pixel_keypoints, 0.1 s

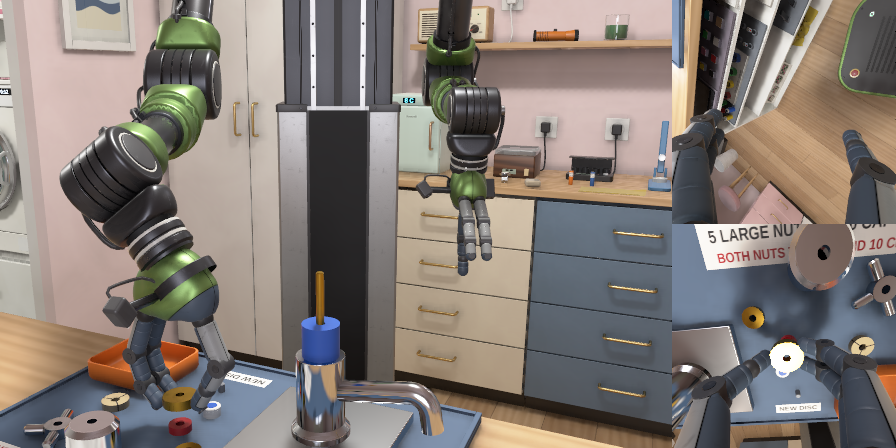R -159 175 680, 0 97 23, -91 -9 40, 26, tips 0 -21 145, 12 23 146, -12 23 146. L 213 56 1047, -2 97 -23, 3 23 97, 126, tips 0 75 145, 12 -74 147, -12 -74 147. Base. Camera 375, 0 -97 -22

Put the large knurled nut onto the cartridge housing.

R351500477371675486343670471t500513496i500489497m500489497 L630443500625562500640538500 B500500500
